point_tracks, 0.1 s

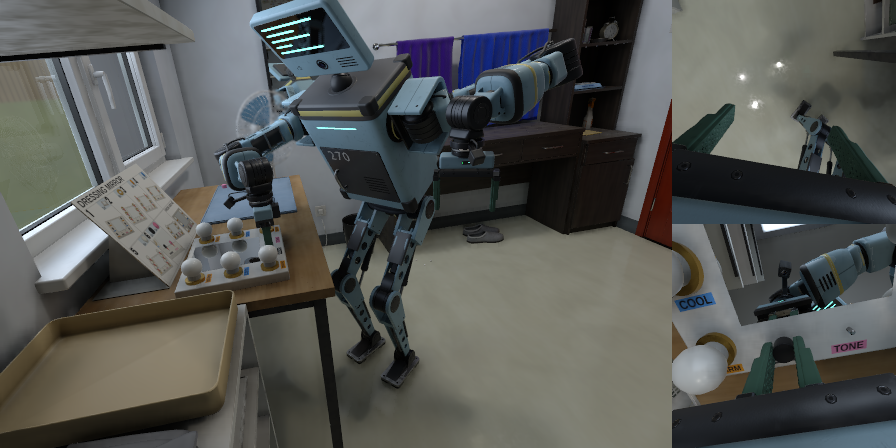R -190 56 987, 10 92 38, -24 -35 91, 23. L 301 -45 818, 10 92 39, -94 -4 34, 110. Base. Camera 474, -9 -92 -39
0: (260.4, 202.9, 0.941)
1: (268.5, 245.9, 0.967)
2: (267.5, 239.8, 1.006)
10: (465.6, 153.1, 0.772)
11: (434.5, 203.2, 0.840)
12: (493.4, 204.5, 0.797)
base: (0.000, 0.000, 0.000)

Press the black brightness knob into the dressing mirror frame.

0: (260.7, 204.6, 0.943)
1: (268.5, 245.8, 0.979)
2: (268.1, 242.9, 0.998)
